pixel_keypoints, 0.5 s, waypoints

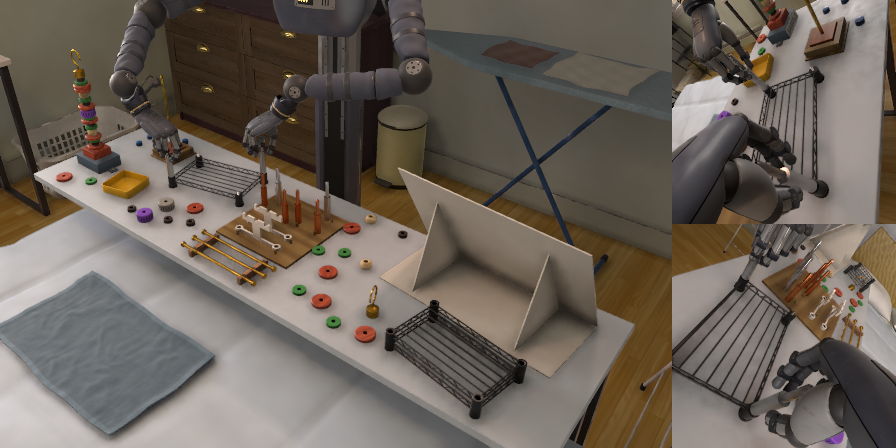R -473 -195 1834, -1 83 56, 88 27 -38, 22, tips 15 28 125, 24 65 125, 6 66 126, -10 40 65, -21 39 59. L -209 -206 1853, 0 82 57, 100 -2 3, 22, tips 15 -28 124, 24 -65 125, 6 -65 125, -10 -41 65, -21 -38 58. Base. Camera 982, 0 -82 -57

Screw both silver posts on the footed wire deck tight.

R325338499324399489340393509t500500500i500499500m500501500r500501500l500500500 L422333499428386506422394493t500500500i500500500m500501500r500500500l500500500 B500500500
